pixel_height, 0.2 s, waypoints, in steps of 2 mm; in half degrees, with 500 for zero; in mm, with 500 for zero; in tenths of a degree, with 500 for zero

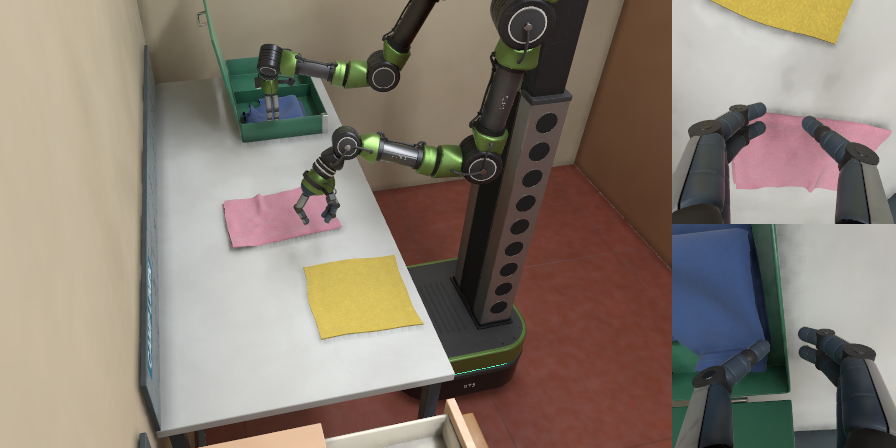R -209 1050 1811, 0 100 0, 23 0 -97, 31, tips 0 -25 145, 12 24 147, -12 24 146. L -46 1065 1285, -6 100 -2, -92 -6 -38, 39, tips 0 29 146, 12 -28 147, -12 -28 147. Base. Camera 1953, 0 65 76, 100 -1 0

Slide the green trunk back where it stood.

R271117443500501501493t500503500i500497500m500497500 L315216444500500500501t500499500i500501500m500500500 B500500500
